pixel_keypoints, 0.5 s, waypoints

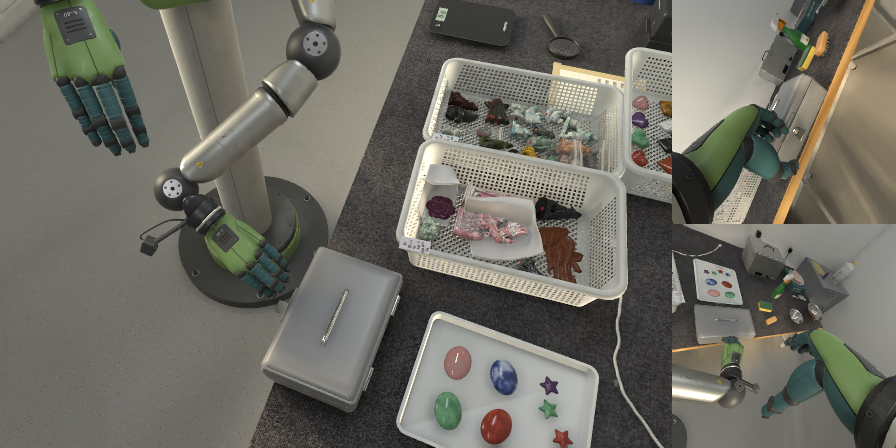R -269 -147 660, 0 55 84, 43 76 -50, 96, tips 15 -12 123, 21 106 124, 4 106 125, -13 107 122, -28 104 102. L -125 101 921, 51 52 69, -52 -45 72, 46, tips 15 -17 124, 21 -76 125, 4 -79 125, -12 -77 122, -28 -77 109. Camera 896, 0 -55 -84

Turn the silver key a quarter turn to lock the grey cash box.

L360555525417573500416606523t500492499i500510500m500511500r500510500l500509500
